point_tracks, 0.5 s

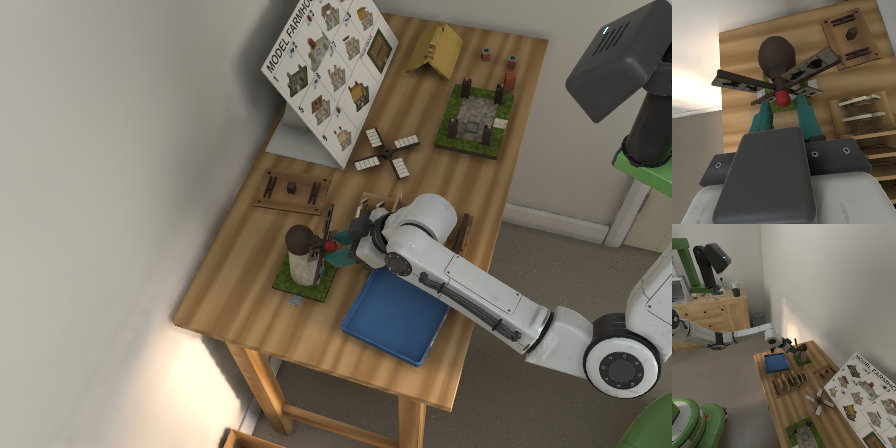R 6 46 1213, -62 21 76, 34 -80 50, 36. Camera 1983, -8 -55 -83
0: (382.3, 235.4, 1.121)
1: (332.9, 261.1, 1.199)
2: (343.3, 235.9, 1.226)

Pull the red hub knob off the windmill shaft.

0: (380.9, 235.0, 1.122)
1: (335.0, 252.4, 1.208)
2: (338.7, 243.4, 1.218)
